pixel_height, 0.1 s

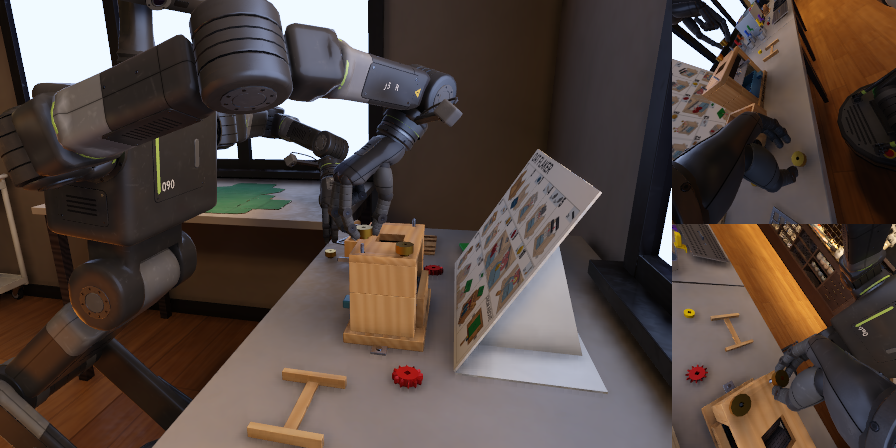R 37 193 642, 0 100 0, -96 0 -30, 18, tips 14 29 124, 24 63 126, 6 61 125, -10 43 56, -22 42 51. L -22 318 1019, 0 100 0, -9 0 100, 37, tips 15 -21 124, 24 -73 125, 7 -73 125, -10 -40 66, -22 -39 59. Base. Camera 377, -1 28 96, 100 2 0

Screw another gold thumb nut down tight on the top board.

R361229182500500500485t502517495i498491497m500493497r500499500l500500500 L329233059500500500499t500500500m500500500r500500500l500500500
